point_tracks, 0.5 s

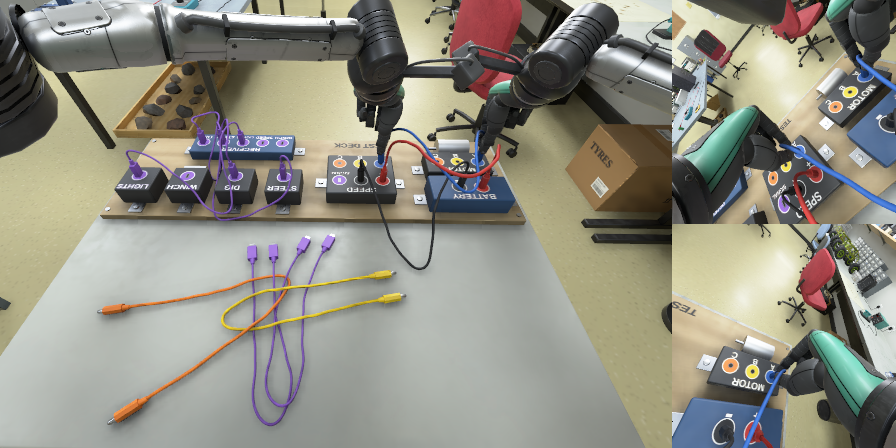R 265 -146 539, 1 64 77, 25 -75 61, 0, tips 15 37 125, 16 52 126, 7 45 63, -10 42 56, -22 41 51. L 82 -141 527, -1 63 77, -26 74 -62, 0, tips 15 -37 125, 16 -55 126, 6 -43 74, -10 -40 66, -21 -39 59. Base. Head 0 40. Camera 400, 0 -64 -77
0: (513.3, 73.1, 0.446)
1: (483.7, 144.8, 0.533)
2: (483.2, 138.3, 0.545)
3: (0.015, 0.037, 0.125)
4: (0.016, 0.052, 0.126)
5: (0.007, 0.045, 0.063)
6: (-0.010, 0.042, 0.056)
7: (-0.022, 0.041, 0.051)
10: (392.8, 72.2, 0.434)
11: (380.7, 145.6, 0.521)
12: (382.6, 139.0, 0.533)
13: (0.015, -0.037, 0.125)
14: (0.016, -0.055, 0.126)
15: (0.006, -0.043, 0.074)
16: (-0.010, -0.040, 0.066)
17: (-0.021, -0.039, 0.059)
base: (0.000, 0.000, 0.000)
head: (0.000, 0.697)

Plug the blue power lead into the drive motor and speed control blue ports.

0: (512.0, 76.8, 0.451)
1: (483.1, 147.6, 0.537)
2: (482.6, 141.1, 0.549)
3: (0.018, 0.059, 0.116)
4: (0.021, 0.030, 0.116)
7: (-0.021, 0.040, 0.052)
10: (392.3, 78.6, 0.443)
11: (380.5, 149.9, 0.529)
12: (382.3, 143.3, 0.541)
13: (0.017, -0.058, 0.117)
14: (0.020, -0.031, 0.117)
15: (0.006, -0.043, 0.070)
16: (-0.010, -0.040, 0.061)
17: (-0.021, -0.040, 0.056)
head: (0.003, 0.695)
